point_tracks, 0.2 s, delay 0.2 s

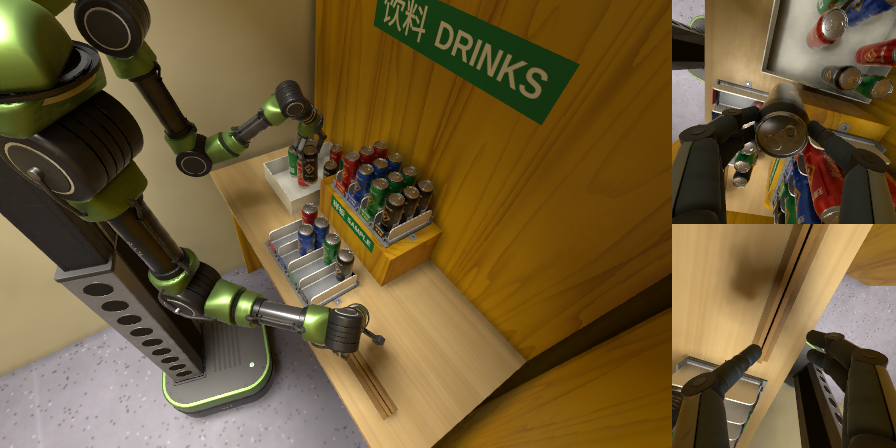R 35 316 886, -7 64 76, -48 65 -59, 49, tips 0 -33 145, 12 32 146, -12 33 146. L -88 -240 1112, -6 63 77, 73 -50 47, 49, tips 0 32 144, 12 -34 146, -12 -33 146. Base. Camera 1010, 6 -64 -77
0: (352.6, 321.1, 0.795)
1: (353.5, 328.7, 0.907)
2: (342.0, 350.6, 0.866)
3: (0.000, -0.033, 0.145)
4: (0.012, 0.032, 0.146)
5: (-0.012, 0.033, 0.146)
10: (309.4, 121.7, 1.019)
11: (316.9, 148.5, 1.128)
12: (301.5, 156.6, 1.096)
13: (0.000, 0.032, 0.144)
14: (0.012, -0.034, 0.146)
15: (-0.012, -0.033, 0.146)
base: (0.000, 0.000, 0.000)

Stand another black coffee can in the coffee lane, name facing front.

0: (352.7, 321.1, 0.795)
1: (353.5, 328.6, 0.907)
2: (342.0, 350.6, 0.866)
3: (0.000, -0.034, 0.145)
4: (0.012, 0.033, 0.146)
10: (316.7, 149.9, 0.933)
11: (323.9, 179.3, 1.032)
12: (307.5, 182.5, 1.017)
13: (0.000, 0.013, 0.139)
14: (0.012, -0.016, 0.142)
15: (-0.012, -0.016, 0.142)
